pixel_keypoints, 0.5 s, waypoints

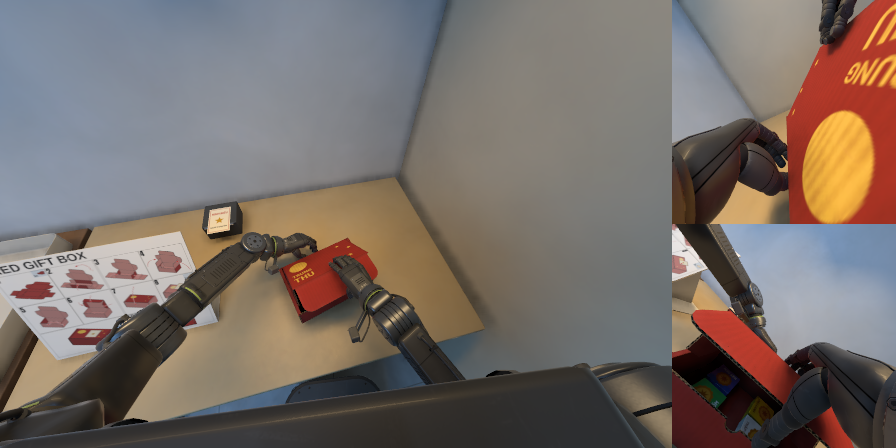R 15 150 622, -25 23 94, -48 -87 8, 81, tips 12 -11 103, 18 89 104, 3 90 105, -10 90 102, -23 88 86. L -83 101 769, 43 54 72, -72 69 -8, 13, tips 12 -26 105, 18 -52 105, 4 -52 105, -10 -53 102, -23 -55 92. Base. Head -6 52. Camera 1514, 0 -61 -79

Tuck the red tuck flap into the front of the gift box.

R516580564506597564492549542t500504501i500500501m500500500r500500500l500500501 L454517500472548500477540499t503500500i500500501m500500500r500500500 B500500500 E499500
